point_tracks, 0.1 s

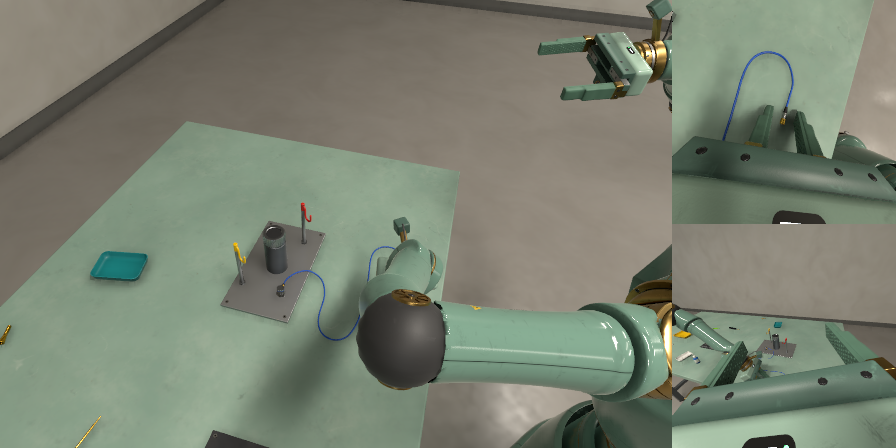R 364 -253 747, -100 8 4, -4 -81 59, 110. L 135 109 935, 5 19 98, 99 10 -7, 30. Base. Camera 738, 2 -72 -69
0: (631.7, 61.9, 0.742)
1: (570.6, 94.0, 0.709)
2: (544.6, 45.8, 0.786)
10: (406.8, 271.5, 0.817)
11: (412.9, 277.5, 0.933)
12: (388.6, 274.9, 0.937)
base: (0.000, 0.000, 0.000)

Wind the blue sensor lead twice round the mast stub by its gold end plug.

0: (631.6, 61.9, 0.742)
1: (570.5, 94.0, 0.709)
2: (544.4, 45.9, 0.786)
10: (406.6, 271.5, 0.818)
11: (405.4, 276.8, 0.935)
12: (395.7, 275.8, 0.936)
